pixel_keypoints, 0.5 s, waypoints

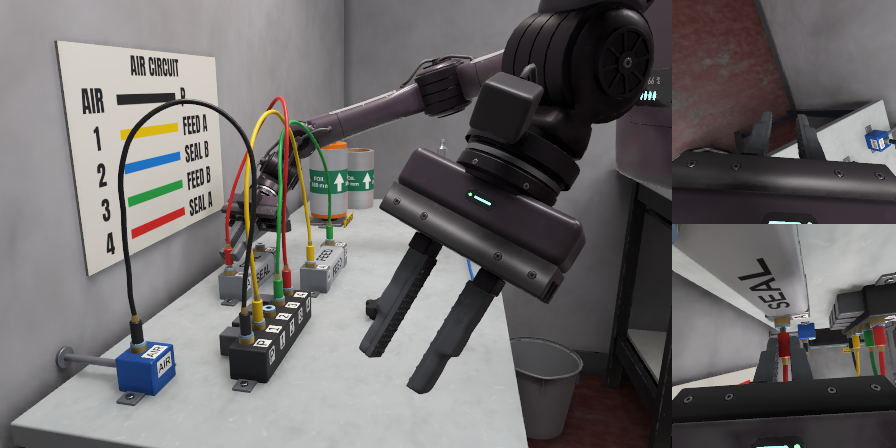R -179 48 897, -34 72 -61, 91 10 -39, 12. L 42 83 331, -50 87 6, -74 -46 50, 27. Base. Camera 356, -1 -97 -26

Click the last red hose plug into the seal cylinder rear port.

R426482503392554502402557507 L662447499 B500500500
